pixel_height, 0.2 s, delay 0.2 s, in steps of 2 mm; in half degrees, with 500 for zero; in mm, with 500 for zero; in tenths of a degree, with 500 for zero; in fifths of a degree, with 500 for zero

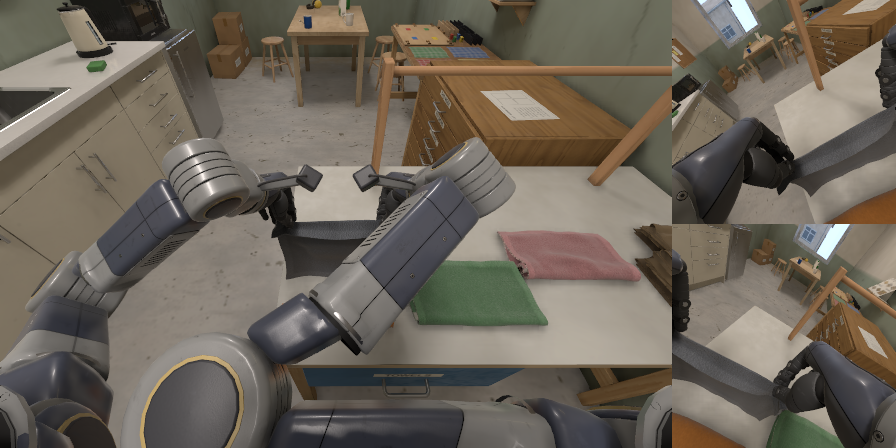R 94 374 350, -16 99 6, 0 -6 100, 0, tips 17 38 124, 22 51 126, 8 54 126, -13 47 121, -27 48 110. L -91 374 349, 15 99 6, 1 6 -100, 0, tips 17 -38 124, 22 -53 126, 3 -52 125, -12 -47 121, -28 -49 109. Base. Head 0 48. Camera 1416, 0 74 67, 100 0 0

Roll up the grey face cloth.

R382219508501499500499t505543474i496474487m497487493r500500500l500500500 L292219508502501500500t505458475i497528486m501510495r500500500l500499500 B500500500 E500500
